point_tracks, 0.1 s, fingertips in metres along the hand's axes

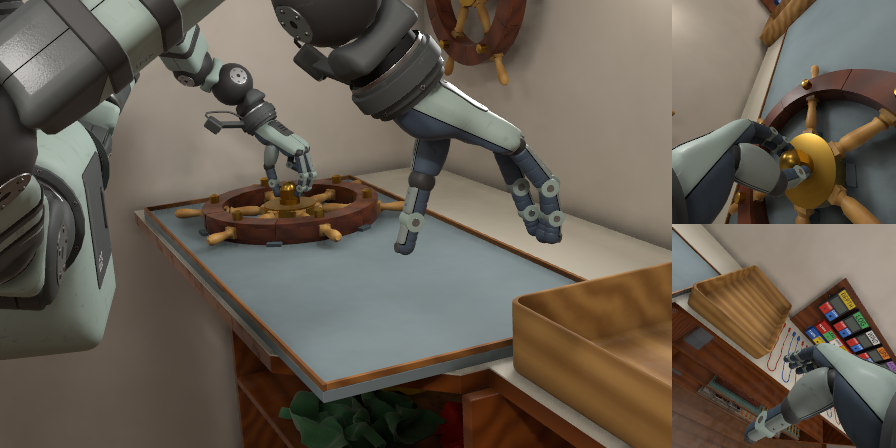R 98 6 687, 7 96 27, 98 -12 18, 81, tips 13 -10 103, 18 89 104, 3 90 105, -11 90 102. L -77 -57 1611, 7 96 27, -93 -4 37, 23, tips 20 -20 104, 19 -56 105, 6 -56 105, -8 -37 47. Base. Camera 438, -7 -96 -27
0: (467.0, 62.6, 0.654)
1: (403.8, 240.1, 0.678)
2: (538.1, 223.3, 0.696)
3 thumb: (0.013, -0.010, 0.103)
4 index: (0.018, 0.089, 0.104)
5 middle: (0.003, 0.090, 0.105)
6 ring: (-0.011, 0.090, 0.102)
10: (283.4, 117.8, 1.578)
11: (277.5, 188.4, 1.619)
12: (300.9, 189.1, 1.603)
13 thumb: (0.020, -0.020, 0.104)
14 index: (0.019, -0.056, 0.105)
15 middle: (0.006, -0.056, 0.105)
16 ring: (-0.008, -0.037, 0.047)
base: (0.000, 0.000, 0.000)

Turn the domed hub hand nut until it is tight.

0: (467.0, 63.0, 0.653)
1: (403.7, 240.7, 0.677)
2: (538.1, 223.7, 0.695)
10: (283.2, 117.3, 1.578)
11: (281.0, 188.1, 1.615)
12: (296.6, 188.4, 1.607)
13 thumb: (0.013, -0.060, 0.084)
14 index: (0.017, -0.036, 0.098)
15 middle: (0.004, -0.036, 0.096)
16 ring: (-0.008, -0.036, 0.047)
